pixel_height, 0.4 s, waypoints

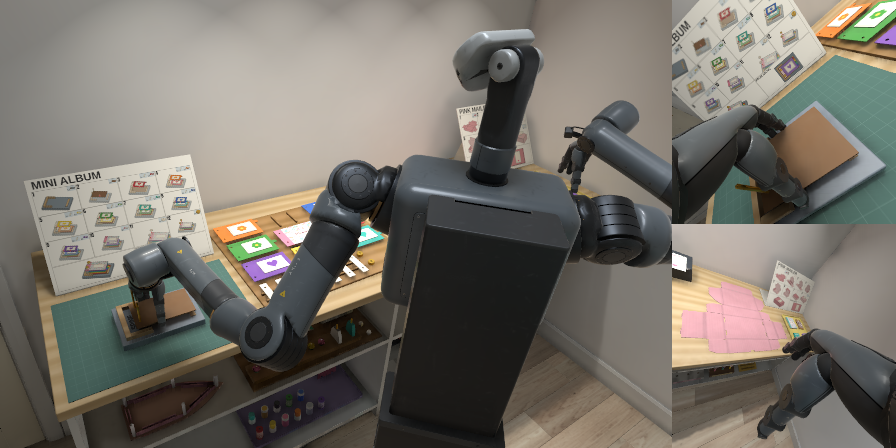R 653 509 1123, 0 100 0, 22 0 98, 96, tips 17 -13 122, 29 106 123, 6 107 125, -18 107 121. L -382 803 871, 4 100 -3, 51 -4 -86, 93, tips 17 8 123, 29 -102 125, 6 -101 125, -13 -42 57. Base. Camera 847, 4 52 85, 100 -7 0

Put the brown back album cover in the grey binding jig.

R569177338 L155307040502500501485t500491502i500504501m500504501r500501501 B500500500
